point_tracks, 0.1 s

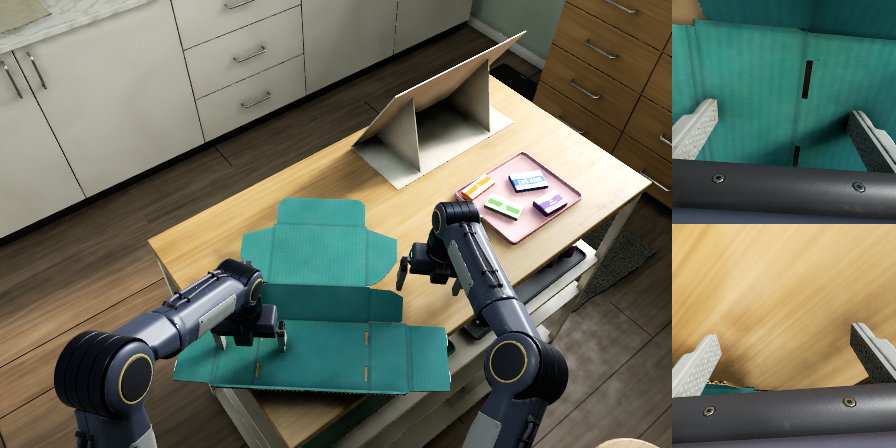R 194 132 1227, -11 63 77, 99 10 6, 110. L -168 242 1164, 0 63 77, 100 4 -3, 110. Base. Camera 1928, 0 -63 -77
0: (440.8, 252.3, 1.134)
1: (396.4, 282.8, 1.223)
2: (456.9, 288.6, 1.230)
10: (243.8, 312.7, 1.071)
11: (283.4, 345.0, 1.162)
12: (219.2, 342.1, 1.166)
base: (0.000, 0.000, 0.000)

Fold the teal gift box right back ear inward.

0: (440.9, 263.2, 1.120)
1: (394.9, 291.7, 1.210)
2: (455.8, 297.9, 1.219)
10: (245.8, 314.7, 1.076)
11: (283.7, 347.0, 1.168)
12: (219.3, 343.6, 1.170)
